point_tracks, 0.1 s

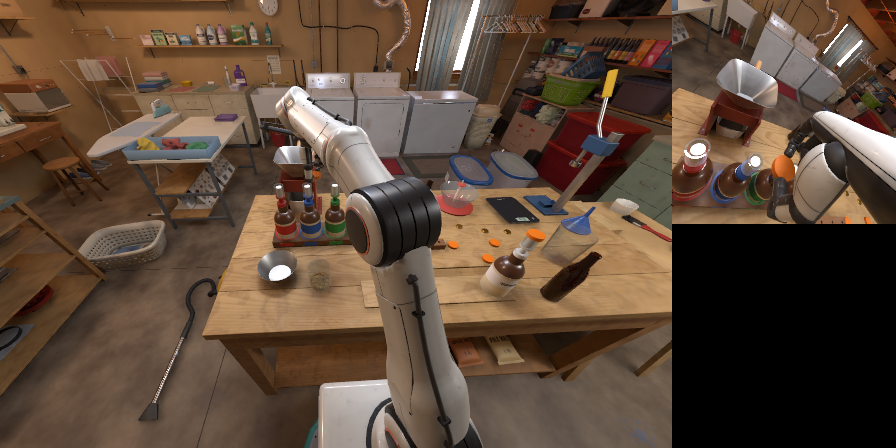R -75 -173 822, 0 76 66, 30 -63 72, 23, tips 23 35 155, 24 95 157, 9 64 89, -14 61 80, -31 59 72. Base. Camera 747, 0 -75 -66
0: (312.2, 143.5, 0.743)
1: (312.3, 178.7, 0.806)
2: (316.6, 173.1, 0.837)
3: (0.023, 0.035, 0.155)
4: (0.024, 0.095, 0.157)
5: (0.009, 0.064, 0.089)
6: (-0.014, 0.061, 0.080)
7: (-0.031, 0.059, 0.072)
base: (0.000, 0.000, 0.000)

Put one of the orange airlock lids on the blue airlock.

0: (304.2, 144.1, 0.760)
1: (305.8, 177.4, 0.830)
2: (308.2, 173.8, 0.850)
3: (0.024, 0.039, 0.154)
4: (0.025, 0.091, 0.156)
6: (-0.014, 0.061, 0.079)
7: (-0.030, 0.059, 0.072)
